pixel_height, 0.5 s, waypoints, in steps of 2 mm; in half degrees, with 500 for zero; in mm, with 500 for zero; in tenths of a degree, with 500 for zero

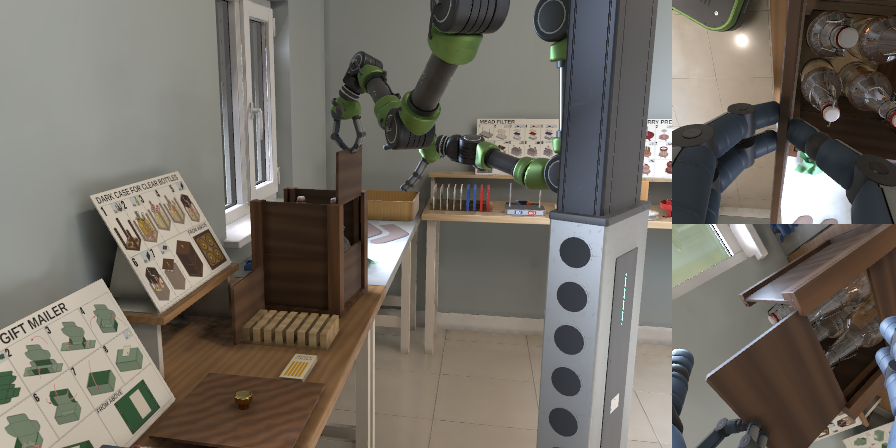R 185 244 1944, -83 51 24, 34 79 -50, 126, tips 0 -75 145, 12 74 146, -12 74 146. L 38 179 1859, 9 100 -3, -94 9 34, 1, tips 0 9 144, 12 -9 146, -12 -9 146. Base. Camera 1414, 0 21 98, 100 1 0

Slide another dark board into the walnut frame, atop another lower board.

R396166585500500500500t500500500i500500500m500500500 L348173580500500500499t500476486i500524486m500524487 B500500500
